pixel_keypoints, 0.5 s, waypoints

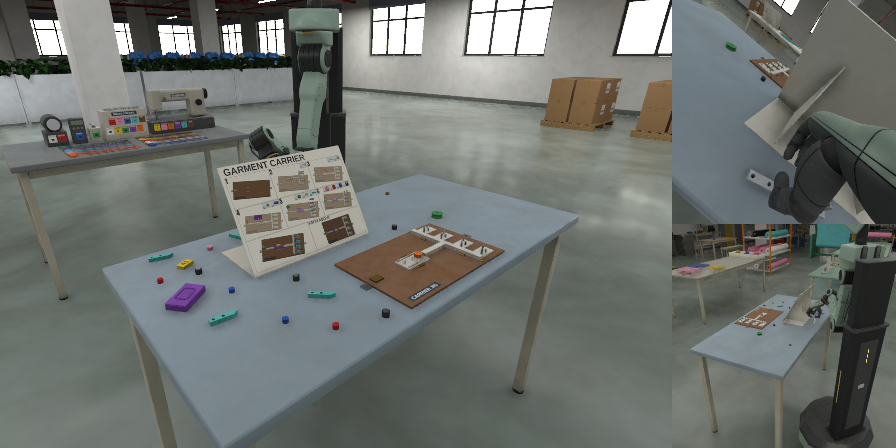R -142 -54 1366, 4 93 38, 74 23 -64, 12, tips 22 35 129, 23 78 131, 8 53 90, -13 48 80. Base. Camera 1387, 0 -92 -40

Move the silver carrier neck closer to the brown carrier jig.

R444431478444481476448483481t500500500i500500499m500500501r500500500 B500500500
